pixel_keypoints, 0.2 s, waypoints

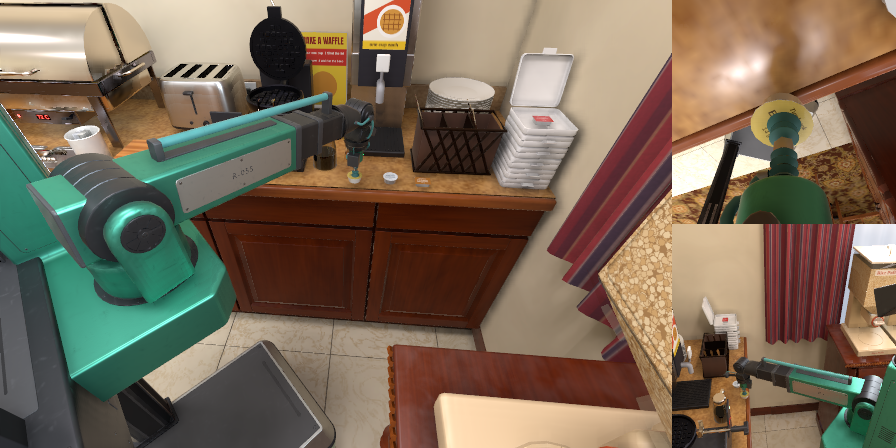R 58 -147 982, 0 73 68, 96 20 -22, 0. Camera 1474, 0 -73 -68

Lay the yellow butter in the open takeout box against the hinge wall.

R520365489
